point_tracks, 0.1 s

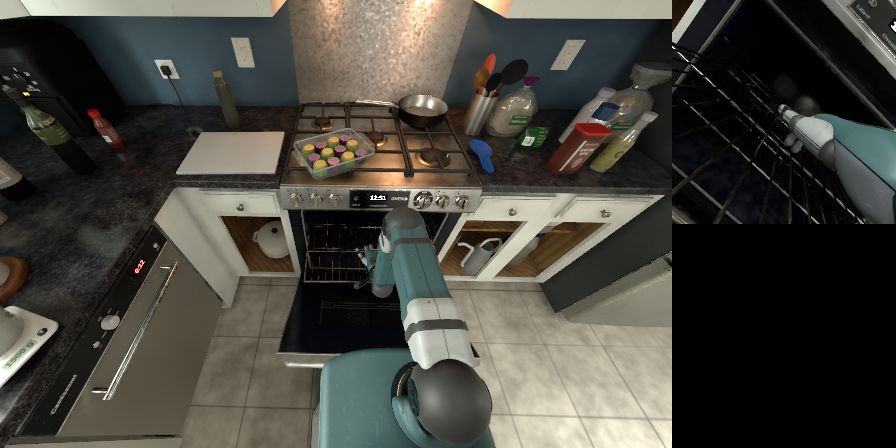R 144 168 1116, -1 25 97, -2 -97 25, 0, tips 64 96 79, 23 80 105, 5 84 111. Base. Head 0 50. Camera 1539, 0 -64 -77
0: (371.0, 257.0, 1.000)
1: (367.0, 262.5, 1.113)
2: (366.8, 258.0, 1.118)
3: (0.064, 0.096, 0.079)
4: (0.023, 0.080, 0.105)
5: (0.005, 0.084, 0.111)
base: (0.000, 0.000, 0.000)
head: (0.002, 0.873)

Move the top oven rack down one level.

0: (368.2, 246.8, 1.025)
1: (364.6, 255.0, 1.135)
2: (364.3, 250.7, 1.141)
